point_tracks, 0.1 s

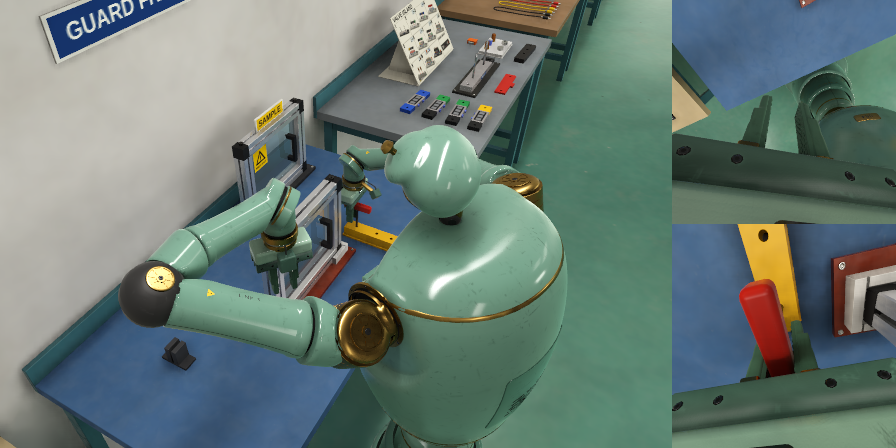R 49 -25 1747, -2 75 66, -47 58 -67, 17. L -104 121 1128, 1 76 66, 93 -25 28, 28. Base. Camera 1201, -1 -75 -66
0: (352.3, 184.5, 1.667)
1: (353.4, 211.6, 1.759)
2: (348.1, 218.4, 1.734)
10: (279.2, 239.4, 1.049)
11: (294.5, 279.8, 1.134)
12: (272.1, 286.4, 1.121)
base: (0.000, 0.000, 0.000)

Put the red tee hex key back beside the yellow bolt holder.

0: (352.5, 184.5, 1.666)
1: (355.2, 209.4, 1.766)
2: (346.5, 220.6, 1.725)
10: (279.2, 239.4, 1.049)
11: (294.5, 279.8, 1.134)
12: (272.1, 286.5, 1.121)
